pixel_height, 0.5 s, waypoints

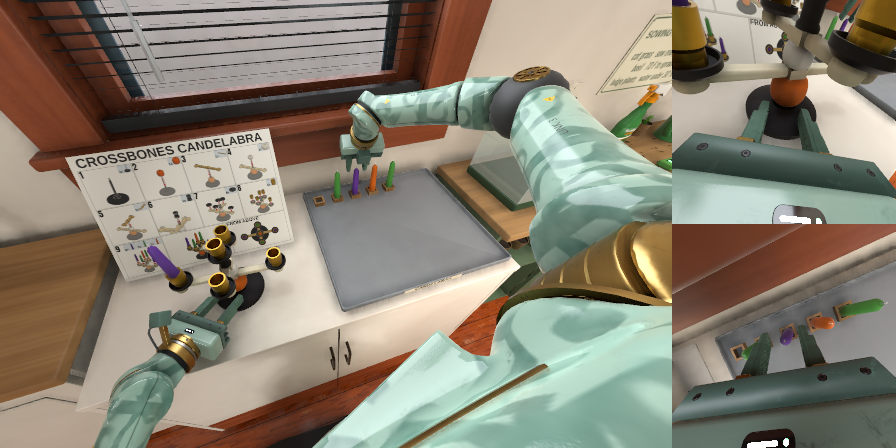R 62 433 629, -6 92 38, 99 1 13, 38. L -244 524 250, 27 30 91, 96 0 -29, 41. Base. Head -37 48. Camera 551, 0 74 67, 100 0 0

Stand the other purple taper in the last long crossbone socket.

R355177076500500500500 L228299018497500501499 B500500500 E500500
